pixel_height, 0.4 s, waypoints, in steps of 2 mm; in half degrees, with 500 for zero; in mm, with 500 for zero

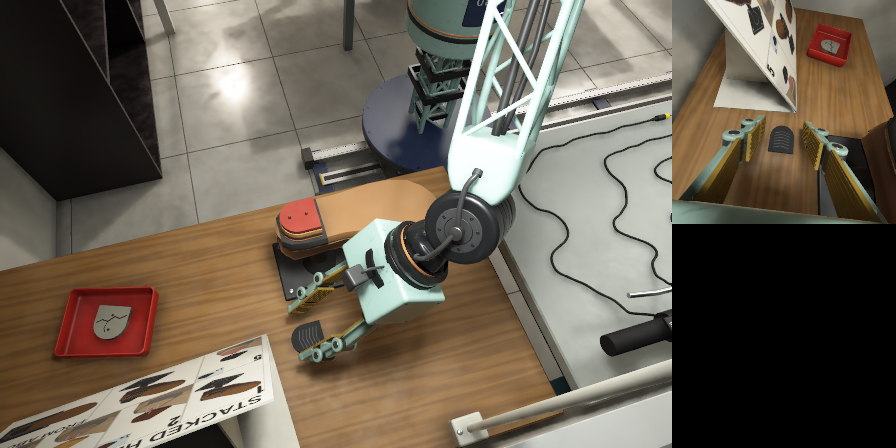R -39 722 201, -59 80 -16, -27 -1 96, 67. Camera 1555, 1 88 48, 100 -1 0

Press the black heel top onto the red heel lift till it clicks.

R308329407499499500500
